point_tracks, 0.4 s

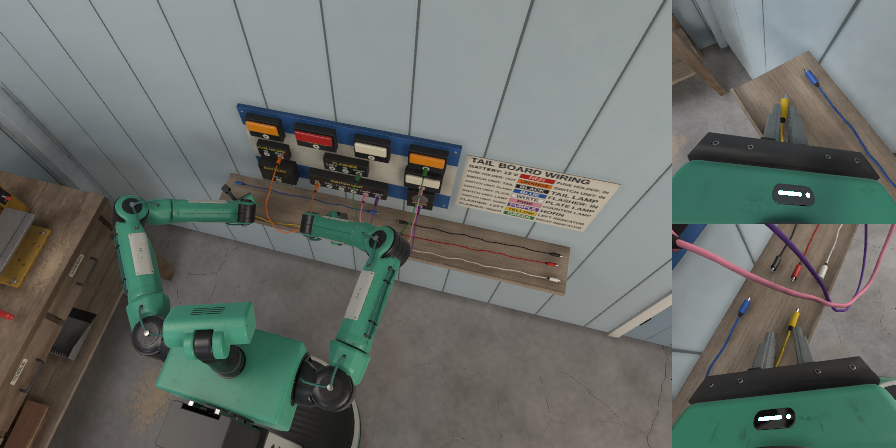R 72 25 1853, 74 11 66, 27 86 -44, 27. L -375 -85 1954, -31 -21 93, 85 -49 17, 11. Base. Camera 1713, -8 -44 -89
0: (330.1, 226.5, 1.773)
1: (353.2, 224.5, 1.863)
2: (356.9, 235.8, 1.843)
10: (240.5, 206.3, 1.843)
11: (239.6, 198.5, 1.956)
12: (232.4, 202.4, 1.951)
base: (0.000, 0.000, 0.000)

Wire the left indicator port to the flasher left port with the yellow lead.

0: (330.2, 226.4, 1.774)
1: (353.2, 224.4, 1.864)
2: (357.0, 235.7, 1.843)
10: (235.4, 196.2, 1.858)
11: (228.9, 192.0, 1.967)
12: (224.7, 195.5, 1.962)
